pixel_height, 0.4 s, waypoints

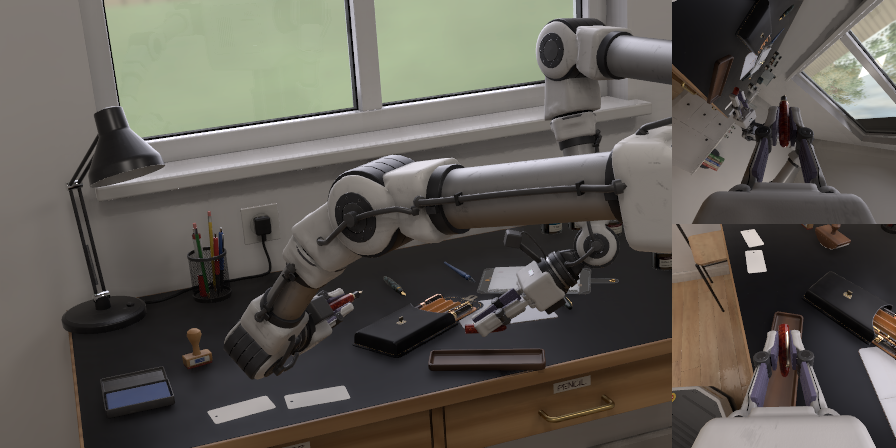R 187 617 1461, -84 54 5, 0 -8 100, 14. L -45 518 1343, 47 12 87, -49 -79 37, 13. Camera 691, -3 28 96, 100 9 0

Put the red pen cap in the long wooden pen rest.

R488333054490517497486 L337303173500500500488
